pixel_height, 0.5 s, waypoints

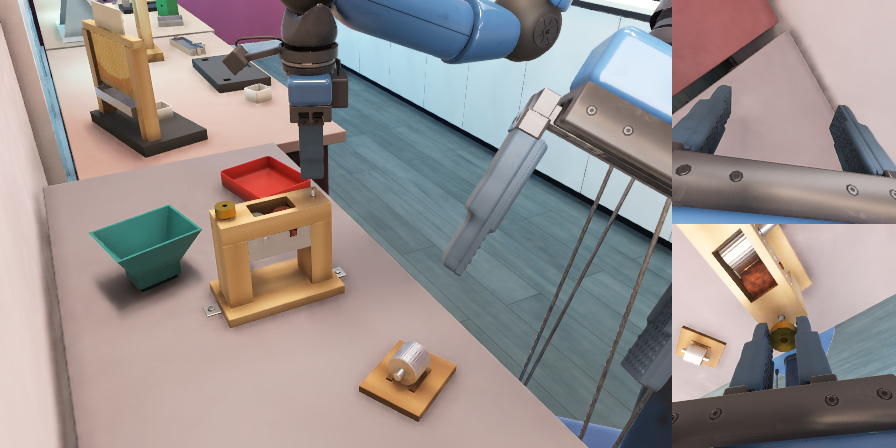R -34 319 688, 0 100 0, -6 0 100, 25. L 107 183 229, -50 81 -30, -85 -40 34, 94. Base. Camera 504, 0 51 86, 100 1 0

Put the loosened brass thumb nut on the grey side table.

R303151172500544500490 L555301321 B500500500
